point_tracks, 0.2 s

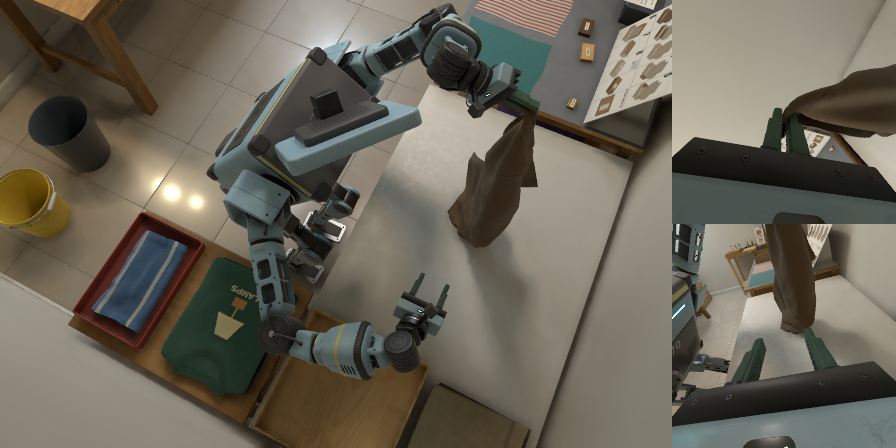R 240 149 1292, 45 -65 62, 89 42 -20, 54. L 420 -254 1127, 90 35 24, -32 17 93, 8. Base. Camera 1543, -4 -37 -93
0: (415.1, 320.4, 1.217)
1: (418.3, 276.8, 1.299)
2: (446.1, 290.0, 1.284)
10: (483.4, 81.9, 1.098)
11: (525.5, 107.7, 1.140)
12: (534.1, 102.8, 1.114)
base: (0.000, 0.000, 0.000)

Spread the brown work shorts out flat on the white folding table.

0: (415.0, 320.3, 1.217)
1: (418.2, 276.7, 1.299)
2: (446.0, 289.9, 1.284)
10: (483.2, 81.7, 1.097)
11: (526.6, 106.9, 1.136)
12: (532.8, 103.3, 1.117)
